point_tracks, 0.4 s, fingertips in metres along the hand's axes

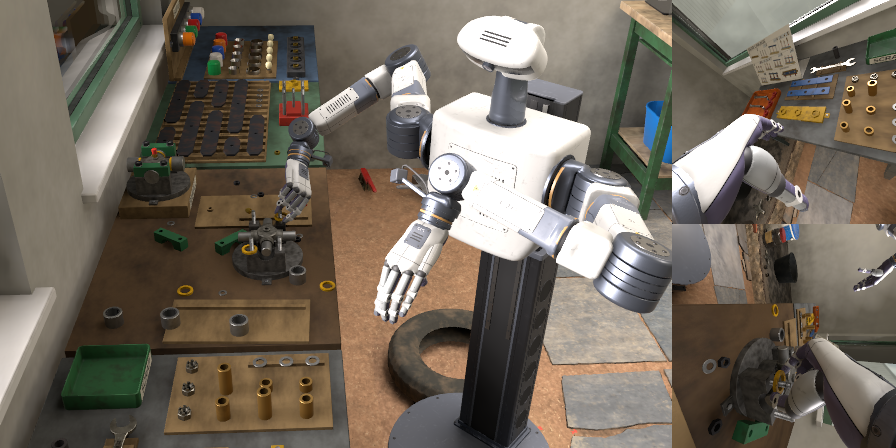R -136 -25 1924, -57 81 14, 47 47 -75, 19, tips 15 23 124, 14 70 125, 7 44 64, -10 41 57, -22 41 52. L 115 123 1295, -1 85 53, 67 -39 64, 96, tips 15 12 123, 21 -106 124, 4 -106 125, -13 -107 122, -28 -104 102. Base. Camera 1085, 1 -85 -52
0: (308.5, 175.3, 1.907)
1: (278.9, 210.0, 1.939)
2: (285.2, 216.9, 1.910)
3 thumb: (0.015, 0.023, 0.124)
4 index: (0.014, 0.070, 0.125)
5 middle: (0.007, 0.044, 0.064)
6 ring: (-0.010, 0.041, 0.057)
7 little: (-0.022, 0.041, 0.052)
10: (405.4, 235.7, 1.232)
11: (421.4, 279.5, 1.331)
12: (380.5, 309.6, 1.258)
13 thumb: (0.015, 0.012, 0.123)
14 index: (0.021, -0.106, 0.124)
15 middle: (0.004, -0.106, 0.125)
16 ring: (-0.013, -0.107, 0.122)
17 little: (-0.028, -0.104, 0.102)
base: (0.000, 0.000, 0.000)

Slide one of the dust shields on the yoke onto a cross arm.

0: (301.2, 159.7, 1.866)
1: (276.5, 197.5, 1.908)
2: (279.9, 202.1, 1.889)
3 thumb: (0.016, 0.037, 0.121)
4 index: (0.016, 0.057, 0.122)
5 middle: (0.007, 0.045, 0.063)
6 ring: (-0.011, 0.042, 0.056)
7 little: (-0.022, 0.042, 0.051)
10: (405.6, 235.7, 1.231)
11: (421.5, 279.5, 1.331)
12: (380.6, 309.7, 1.258)
